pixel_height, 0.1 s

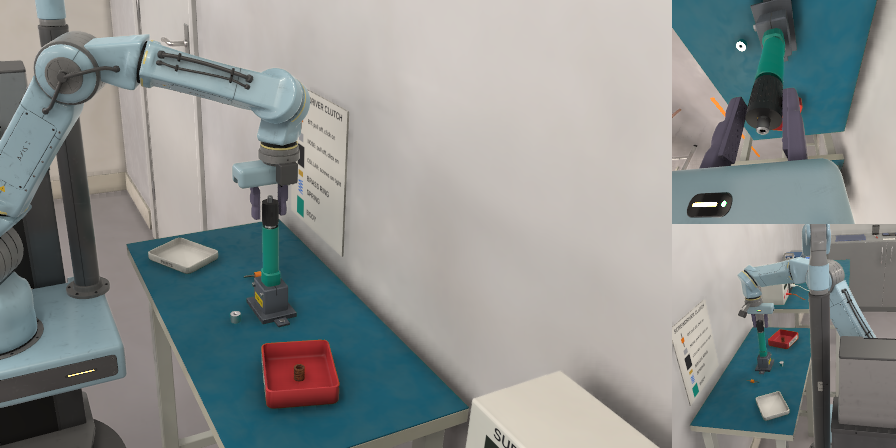R -85 467 1098, -1 100 1, 88 0 47, 37. Base. Camera 669, 1 41 91, 100 -3 0

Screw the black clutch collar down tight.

R275206202501445499500 B500500500
